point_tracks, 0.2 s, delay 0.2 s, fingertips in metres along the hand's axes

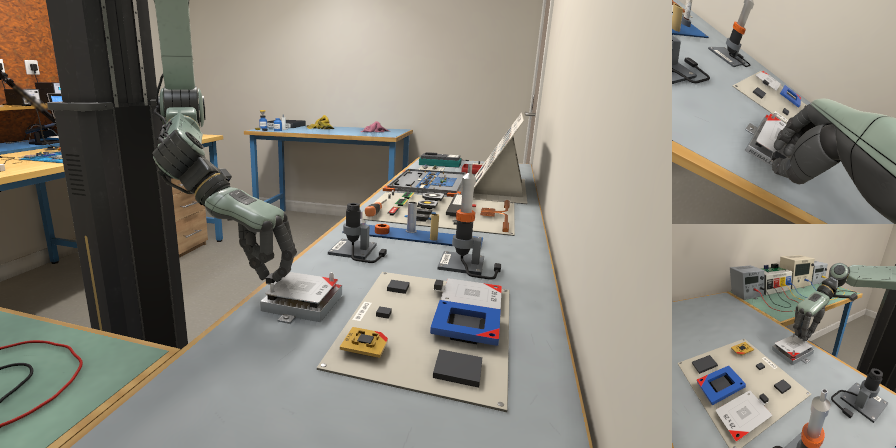R -116 83 844, 18 96 23, 91 -7 -40, 14, tips 19 39 149, 31 71 150, 8 72 150, -13 51 68. Base. Camera 381, 0 -95 -30
0: (256.4, 205.0, 0.816)
1: (263.0, 269.1, 0.851)
2: (278.9, 268.4, 0.837)
3 thumb: (0.019, 0.039, 0.149)
4 index: (0.031, 0.071, 0.150)
5 middle: (0.008, 0.072, 0.150)
6 ring: (-0.013, 0.051, 0.068)
base: (0.000, 0.000, 0.000)

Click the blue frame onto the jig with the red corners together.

0: (265.0, 192.1, 0.804)
1: (269.0, 257.7, 0.840)
2: (288.9, 256.8, 0.823)
3 thumb: (0.020, 0.036, 0.149)
4 index: (0.031, 0.075, 0.150)
5 middle: (0.008, 0.075, 0.150)
6 ring: (-0.013, 0.049, 0.075)
